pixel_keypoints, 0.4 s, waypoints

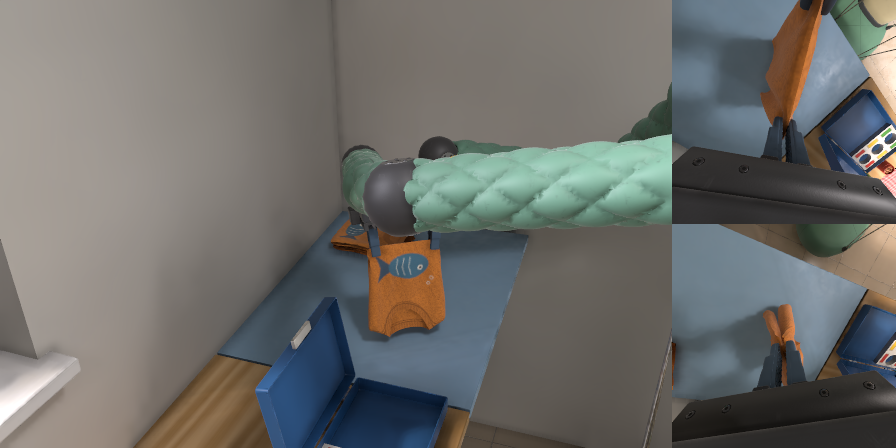R 227 44 1597, 0 94 35, 15 35 -92, 8. L 90 60 1582, 16 91 37, 15 35 -93, 7. Base. Camera 1008, -5 -89 -45

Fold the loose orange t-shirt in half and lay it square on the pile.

R589448511584516511591522513 L527471485539545489533537492 B500499500
